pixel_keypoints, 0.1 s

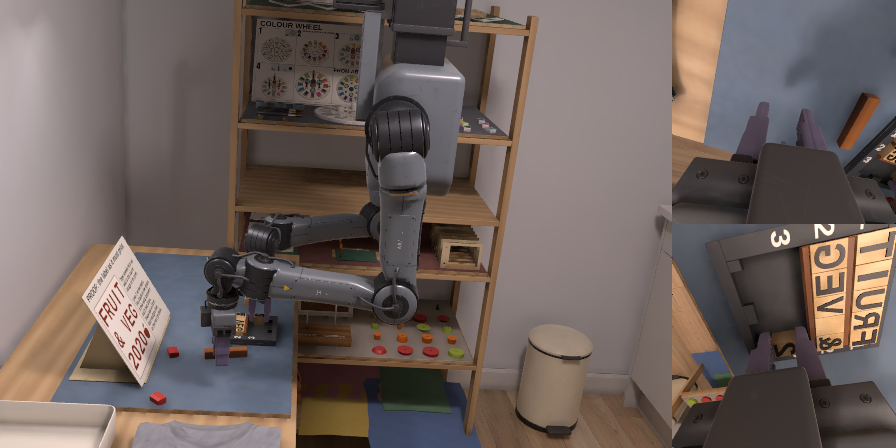R -196 235 1917, -7 94 33, -100 -5 -7, 27. L -251 286 1631, -8 94 33, -25 -34 91, 34. Base. Camera 920, 8 -94 -33

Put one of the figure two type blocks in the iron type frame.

R426571501435636501412633501 L386620500 B500500500
